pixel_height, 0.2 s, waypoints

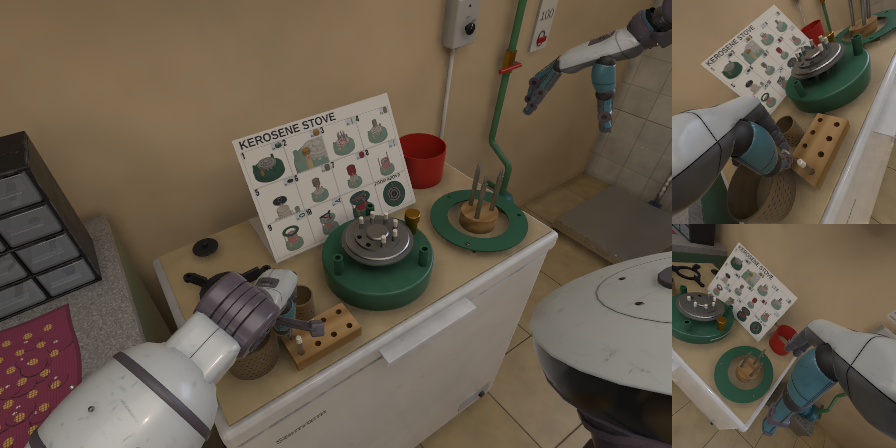R 441 398 753, 1 100 -1, -75 1 66, 119, tips 21 -14 152, 30 130 154, 6 130 155. L -124 631 443, 0 100 8, -3 8 -100, 0, tips 21 -46 153, 24 -70 155, 9 -53 89. Camera 720, -4 66 75, 100 5 0

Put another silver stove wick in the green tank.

R566113323t500500500i500500500 L286319098500500500501t502489496i502511496m500500496
